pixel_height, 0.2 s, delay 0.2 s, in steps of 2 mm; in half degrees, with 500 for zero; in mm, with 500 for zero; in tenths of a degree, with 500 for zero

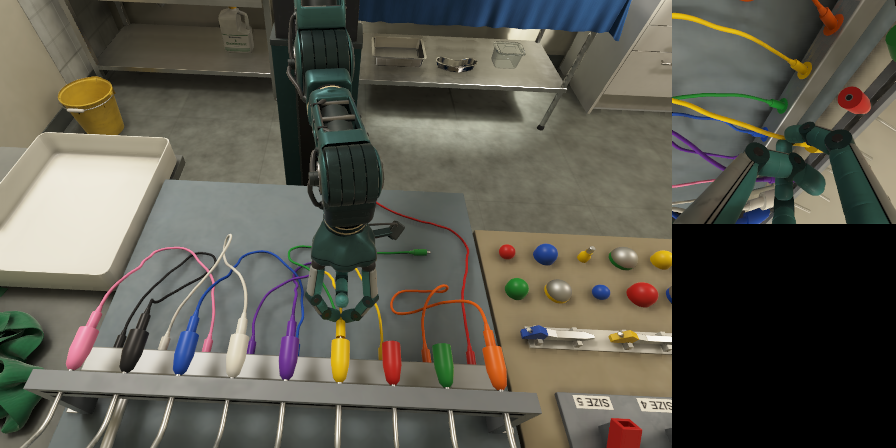R 22 535 245, -1 86 -51, -2 -51 -86, 16, tips 0 29 106, 9 5 148, -8 5 148. Base. Camera 1526, 2 79 61, 100 -3 0

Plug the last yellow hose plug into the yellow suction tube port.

R340321499500501500505t500500500i481488484m519488484 B500500500
